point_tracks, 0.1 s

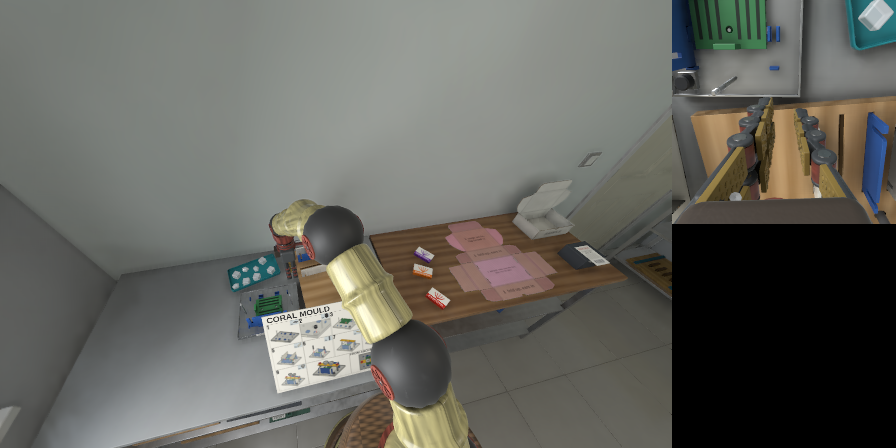R -187 203 987, -1 73 69, -27 -66 70, 20. Base. Camera 1833, 0 -72 -70
0: (286.9, 252.8, 0.904)
1: (291.4, 274.8, 0.973)
2: (290.1, 267.2, 1.001)
base: (0.000, 0.000, 0.000)

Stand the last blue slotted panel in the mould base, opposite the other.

0: (296.7, 242.6, 0.954)
1: (300.4, 264.1, 1.023)
2: (298.8, 257.1, 1.051)
